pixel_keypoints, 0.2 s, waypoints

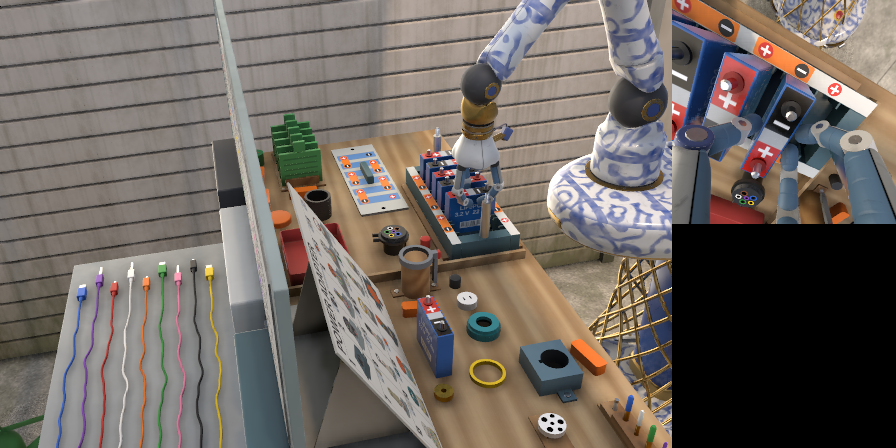R 278 -54 1432, 5 81 59, 16 58 -80, 29, tips 0 -32 146, 14 12 143, -10 13 144. Base. Camera 838, -5 -84 -54

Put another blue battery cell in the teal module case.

R638383500629447504640473495t500495500i510503503m485503503 B500500500
